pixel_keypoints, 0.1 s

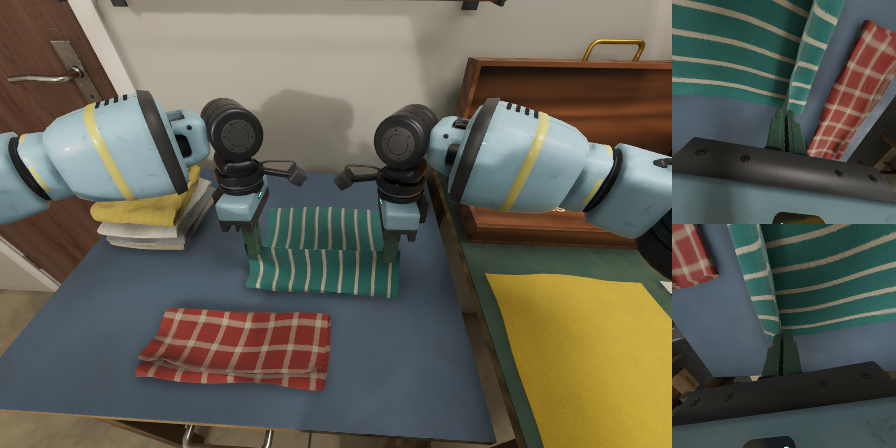R 93 52 500, 0 81 59, 5 -59 81, 2. L -145 40 509, -1 81 59, -4 59 -81, 2. Base. Head 3 46. Camera 1241, 0 -70 -72

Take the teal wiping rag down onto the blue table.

R559448553551541540550532531 L413439550421534531424521539 B500500500
